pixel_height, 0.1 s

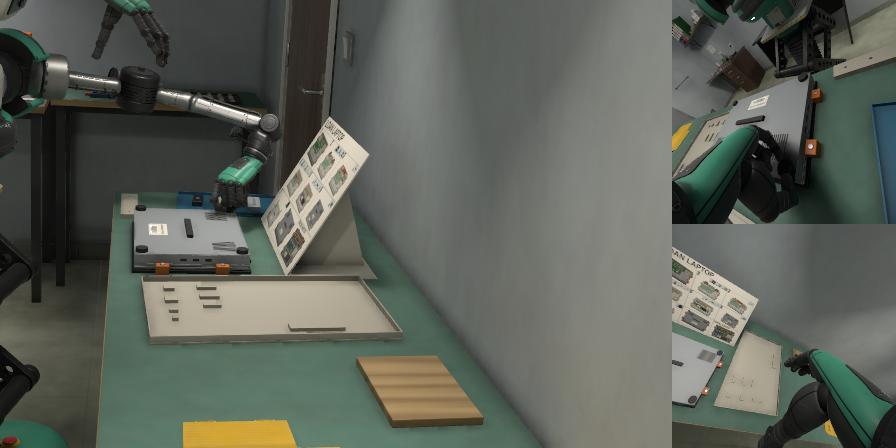R -347 215 1729, 0 100 0, 100 0 -6, 96, tips 15 -12 123, 21 106 124, 4 106 125, -13 107 122, -28 104 102. L -199 618 2195, 1 100 -1, 68 0 74, 10, tips 18 -30 106, 18 -64 108, 7 -45 63, -10 -42 56, -22 -42 51. Base. Camera 658, 2 27 96, 100 -8 0

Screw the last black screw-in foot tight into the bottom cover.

R129055443500500500500 L228212040502542501490t500490495i502511495m500501500r500500500l500500500 B500500500
